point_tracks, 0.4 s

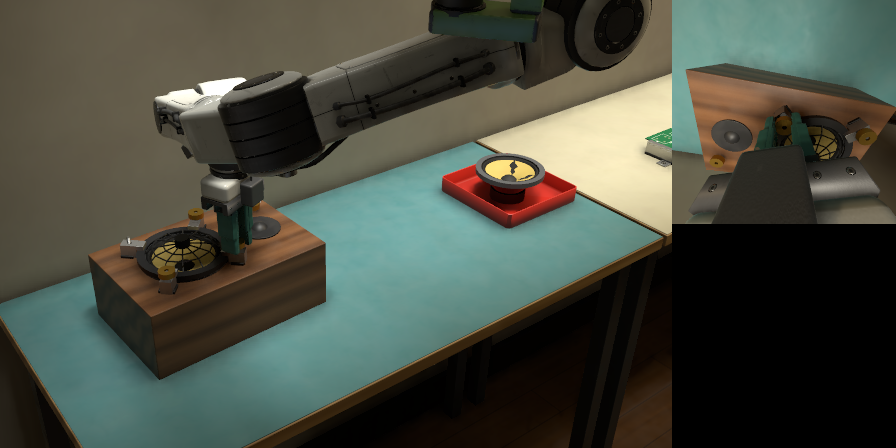R -154 25 1302, 0 86 51, -50 44 -74, 23. Base. Camera 1650, 0 -86 -51
0: (230.7, 170.6, 1.240)
1: (243.8, 233.1, 1.318)
2: (227.5, 245.8, 1.286)
base: (0.000, 0.000, 0.000)

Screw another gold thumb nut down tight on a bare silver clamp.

0: (231.0, 171.1, 1.240)
1: (241.7, 230.1, 1.326)
2: (229.5, 249.5, 1.278)
